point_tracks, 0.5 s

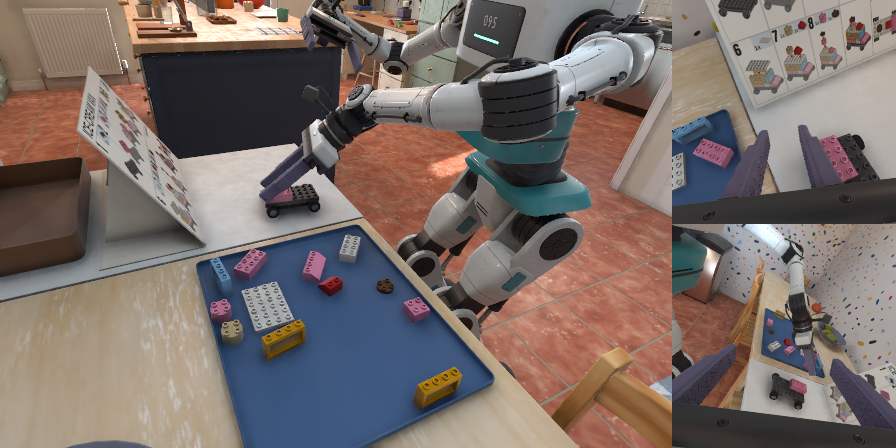R -2 -426 967, 15 80 -59, -85 -20 -49, 128. L -141 -72 788, -76 57 30, -11 -57 82, 40. Camera 1233, 5 -82 -57
0: (327.9, 31.1, 1.038)
1: (358.3, 66.6, 1.004)
2: (308.7, 42.1, 0.931)
10: (310.0, 151.5, 0.752)
11: (267.3, 181.1, 0.812)
12: (266.2, 195.4, 0.764)

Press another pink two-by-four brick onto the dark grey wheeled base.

0: (327.8, 31.1, 1.038)
1: (358.2, 66.6, 1.004)
2: (308.6, 42.2, 0.931)
10: (300.5, 189.7, 0.664)
11: (264.1, 205.7, 0.762)
12: (244.4, 232.6, 0.685)
